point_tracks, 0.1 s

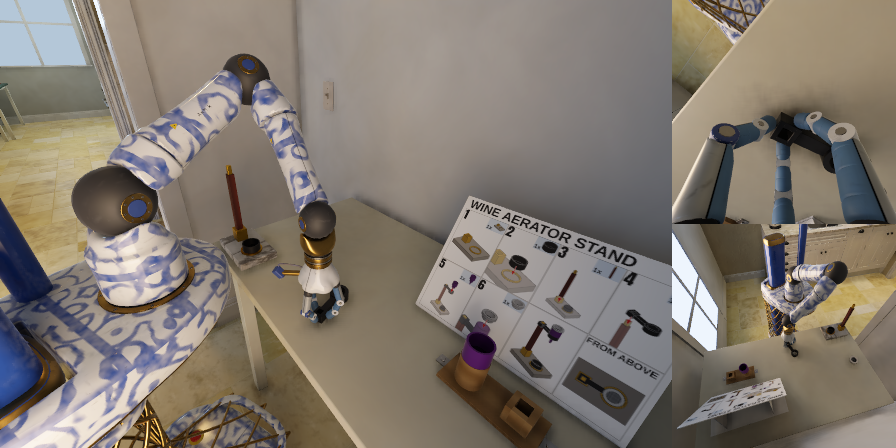R -40 211 719, -1 87 49, 55 -40 73, 27, tips 0 -19 147, 20 10 148, -20 10 148. Base. Camera 562, 1 -87 -50
0: (317.6, 271.2, 0.661)
1: (312.6, 317.0, 0.702)
2: (324.2, 305.0, 0.736)
3: (0.000, -0.019, 0.147)
4: (0.020, 0.010, 0.148)
5: (-0.020, 0.010, 0.148)
base: (0.000, 0.000, 0.000)

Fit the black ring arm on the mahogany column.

0: (317.6, 271.4, 0.661)
1: (314.8, 314.8, 0.709)
2: (322.0, 307.4, 0.730)
3: (0.000, -0.006, 0.141)
4: (0.000, 0.001, 0.137)
5: (-0.002, 0.001, 0.138)
